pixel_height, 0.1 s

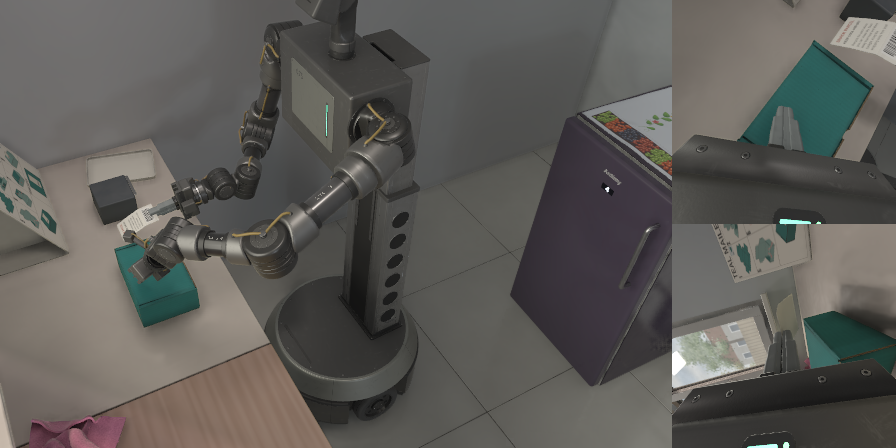R -469 1317 1418, -87 14 -47, 12 99 7, 0. L -457 1323 1196, -48 80 36, 60 0 80, 0. Base. Camera 1457, 2 69 73, 100 -3 0

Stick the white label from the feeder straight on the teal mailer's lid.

R157224141500501500500 L141271134 B500500500
